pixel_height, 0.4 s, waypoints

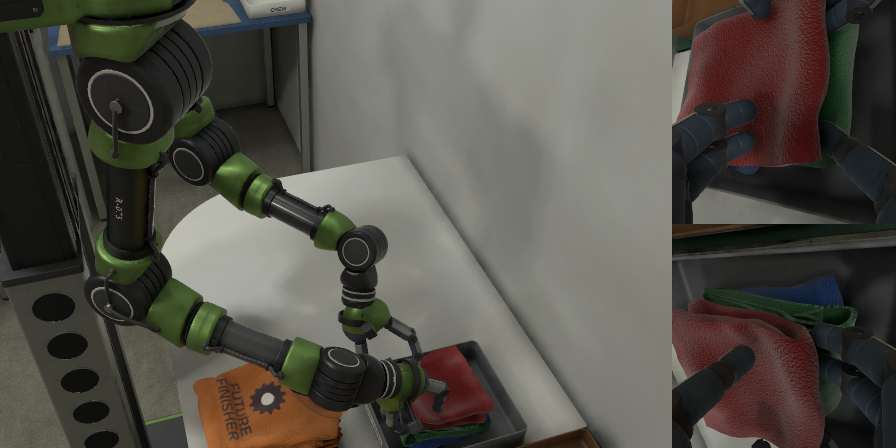R 152 1061 738, 39 91 18, -86 42 -27, 37, tips 0 -28 146, 12 26 147, -12 26 147. L 123 1059 832, 58 70 -42, -81 52 -25, 37, tips 0 28 146, 12 -26 147, -12 -26 147. Base. Camera 1152, 0 65 76, 100 0 0

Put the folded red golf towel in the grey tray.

R414410105498500505502t500500500i500502500m500501500 L394364108498500505503t500501500i500498500m500498500 B500500500
